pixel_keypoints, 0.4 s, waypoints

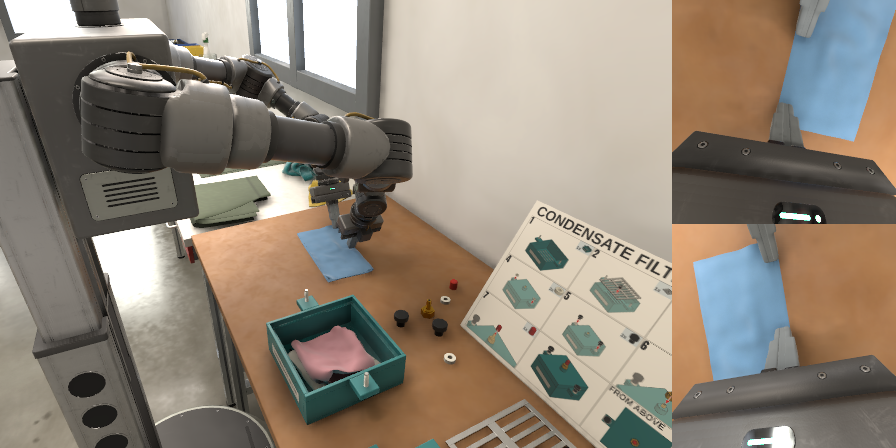R 43 53 1181, -18 56 81, 92 -20 35, 0. L 0 1 1274, 18 98 10, -92 20 -35, 0. Base. Camera 1454, 0 -88 -48

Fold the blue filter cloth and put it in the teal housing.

R531499477516537479523535479 L492442502496502502502500502 B500500500
